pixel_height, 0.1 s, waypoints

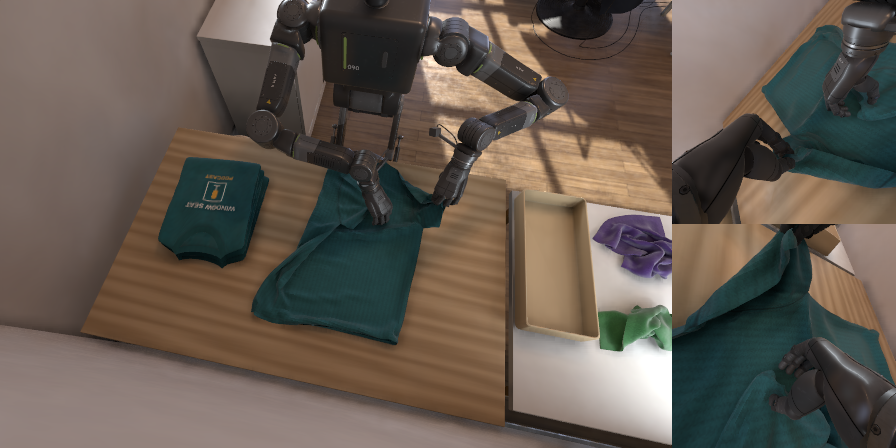R 122 1047 513, -14 98 15, 67 21 -71, 40, tips 15 19 124, 21 74 125, 4 74 126, -12 75 121, -28 77 109. L 298 934 495, 0 100 0, 46 0 89, 0, tips 16 -38 125, 22 -52 126, 8 -49 127, -12 -47 122, -28 -49 109. Base. Camera 1070, -1 92 40, 100 1 0

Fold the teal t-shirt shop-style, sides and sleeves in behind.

R375205046500500501501t500500500i500501501m500500500r500500500l500500500 L436197137500500500500t503461479i497524489m496512493r500500500l500500500 B501500500
